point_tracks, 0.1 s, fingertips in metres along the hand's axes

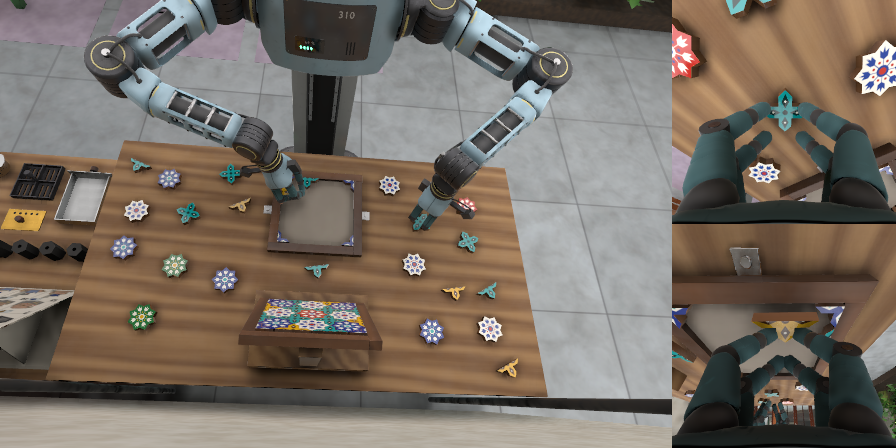R -106 -84 962, 30 41 86, 3 -91 42, 12, tips 19 -13 131, 19 16 131, -19 6 130, -19 -6 130. L 228 -22 967, -8 42 91, -63 69 -37, 27, tips 19 22 131, 19 -22 131, -19 -22 131, -19 22 131. Base. Camera 897, 8 -42 -91
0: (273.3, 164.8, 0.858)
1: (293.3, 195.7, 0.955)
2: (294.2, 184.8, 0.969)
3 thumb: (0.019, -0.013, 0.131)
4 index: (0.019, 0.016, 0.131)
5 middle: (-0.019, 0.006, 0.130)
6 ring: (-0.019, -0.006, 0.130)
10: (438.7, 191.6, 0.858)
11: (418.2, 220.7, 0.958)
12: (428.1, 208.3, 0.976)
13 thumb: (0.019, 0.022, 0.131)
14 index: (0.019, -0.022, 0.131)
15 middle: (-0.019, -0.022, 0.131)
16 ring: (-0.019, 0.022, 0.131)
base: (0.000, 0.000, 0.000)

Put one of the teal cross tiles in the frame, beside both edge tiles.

0: (271.7, 164.8, 0.857)
1: (292.0, 193.6, 0.957)
2: (292.6, 186.8, 0.965)
3 thumb: (0.019, -0.003, 0.127)
4 index: (0.019, 0.000, 0.124)
5 middle: (-0.019, -0.008, 0.123)
6 ring: (-0.019, 0.008, 0.123)
10: (437.3, 193.7, 0.866)
11: (417.1, 222.5, 0.966)
12: (427.0, 210.0, 0.983)
